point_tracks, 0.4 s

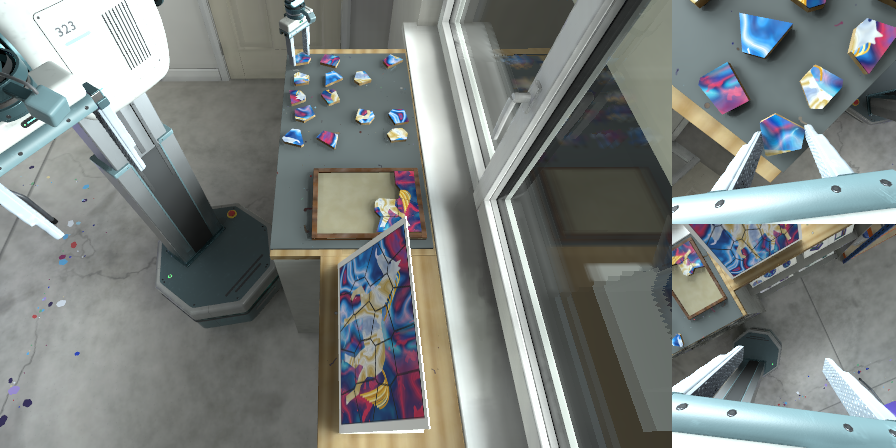R -333 -43 535, 0 50 87, -58 71 -40, 128. L -139 -638 1473, 0 50 87, -64 67 -39, 67. Base. Camera 1004, 0 -50 -87
0: (36.0, 131.1, 0.430)
1: (136.3, 157.9, 0.565)
2: (46.9, 230.2, 0.505)
10: (295.9, 26.2, 1.369)
11: (290.8, 61.6, 1.456)
12: (306.1, 50.2, 1.490)
base: (0.000, 0.000, 0.000)

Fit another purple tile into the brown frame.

0: (34.9, 131.7, 0.430)
1: (135.6, 158.4, 0.564)
2: (46.1, 230.7, 0.504)
10: (304.2, 39.1, 1.292)
11: (300.6, 75.5, 1.379)
12: (312.2, 63.3, 1.412)
